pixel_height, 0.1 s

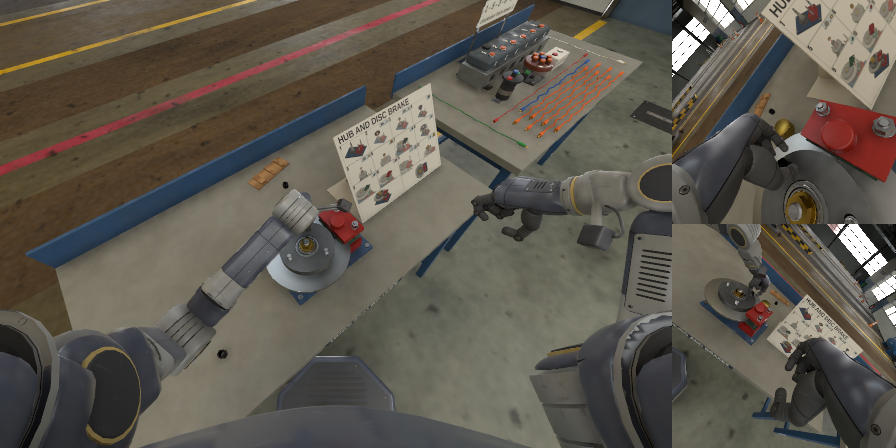R 308 444 278, 0 100 0, -71 0 70, 16, tips 17 25 107, 17 69 108, 6 43 74, -10 40 66, -21 39 60. L -83 620 403, 0 100 0, 18 0 -98, 12, tips 17 -27 125, 15 -65 125, 7 -44 74, -10 -40 66, -21 -39 60. Base. Head 0 57. Camera 756, 0 84 54, 100 0 0

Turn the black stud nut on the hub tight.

R491226313500500500501t500499500i500500500m500500499r500500500l499500500 L297224137500500500499t498499500i500499500m500500500r500500500l500500500 B500500500
